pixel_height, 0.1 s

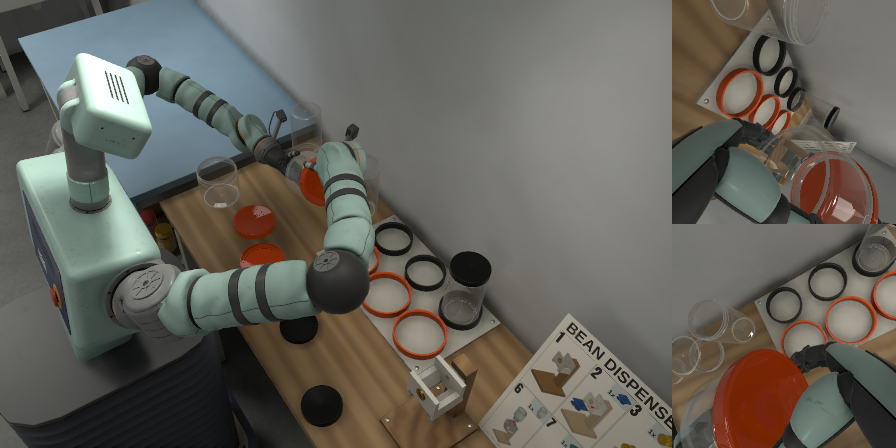R -25 909 945, -54 48 70, 55 82 -14, 81, tips 6 -18 99, 20 93 101, 5 94 104. L -65 943 1008, 49 -48 -73, -49 -84 23, 81, tips 18 11 103, 15 -95 100, 2 -94 103. Base. Camera 1173, 0 74 67, 100 0 0

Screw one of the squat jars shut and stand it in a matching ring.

R324181263498502503500t518535506i494470504m498481502 L306172233503498496497t483461499i504528506m504518502 B500500500
